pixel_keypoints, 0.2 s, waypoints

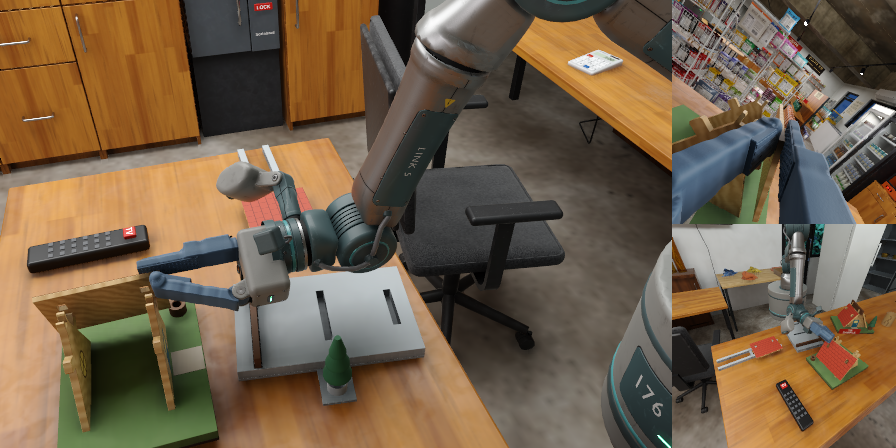R -208 55 684, -95 18 -24, -27 -86 43, 5. Base. Camera 608, 0 -78 -63

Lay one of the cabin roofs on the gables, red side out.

R423543496319584501317559498 B500500500
